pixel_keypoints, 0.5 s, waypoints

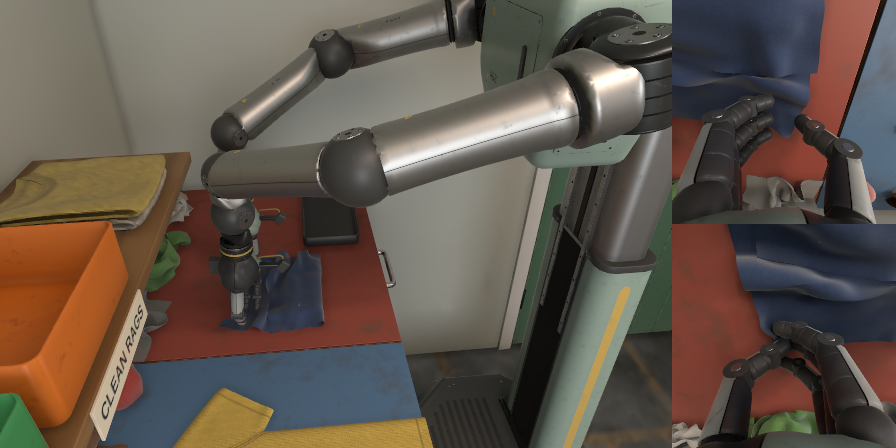R -202 83 1146, 3 84 54, 2 54 -84, 0, tips 0 -2 142, 23 -2 143, 0 13 148, -23 -3 143. L -185 174 991, -3 83 56, 0 56 -83, 24, tips 0 22 145, 23 -20 147, 0 -20 147, -23 -20 146. Base. Camera 1511, -3 -84 -54

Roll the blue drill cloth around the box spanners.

R406486500t500511494i500500500m500486495r500500500 L401558500404642497408615502t500502500i500497500m500497500r500497500 B500500500
